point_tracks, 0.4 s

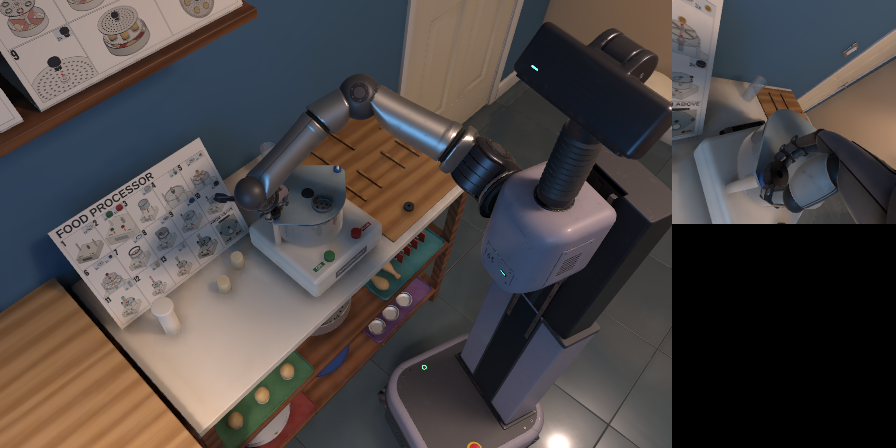R -148 -29 1328, 0 61 79, 38 -73 57, 29, tips 12 17 105, 20 59 105, 6 59 105, -9 36 47. Base. Camera 1257, 0 -61 -80
0: (268.6, 176.9, 1.233)
1: (268.8, 218.2, 1.314)
2: (277.8, 203.5, 1.342)
3: (0.012, 0.017, 0.105)
4: (0.020, 0.059, 0.105)
5: (0.006, 0.059, 0.105)
6: (-0.009, 0.036, 0.047)
base: (0.000, 0.000, 0.000)

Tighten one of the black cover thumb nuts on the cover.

0: (268.5, 176.9, 1.233)
1: (279.6, 218.2, 1.314)
2: (267.8, 203.3, 1.342)
3: (0.013, 0.014, 0.104)
4: (0.020, 0.062, 0.105)
5: (0.006, 0.062, 0.105)
6: (-0.009, 0.034, 0.053)
